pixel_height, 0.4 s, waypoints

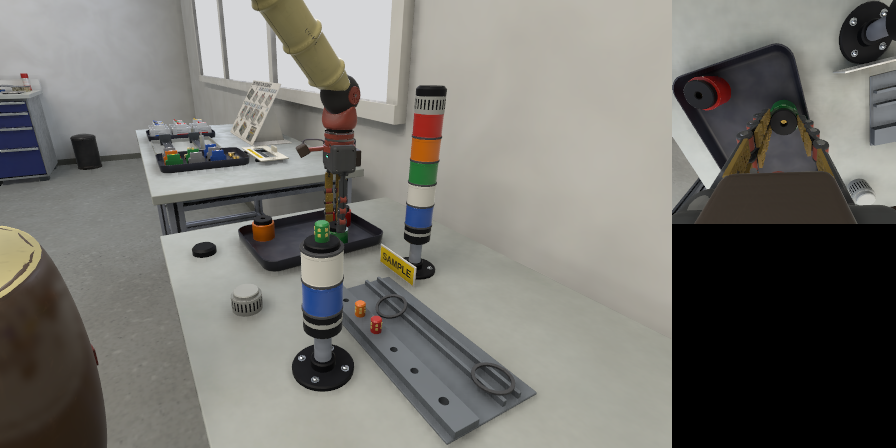R 6 334 822, -1 100 -1, 28 0 -96, 43. Camera 405, 0 39 92, 100 -1 0

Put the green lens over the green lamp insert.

R336180176500500500491
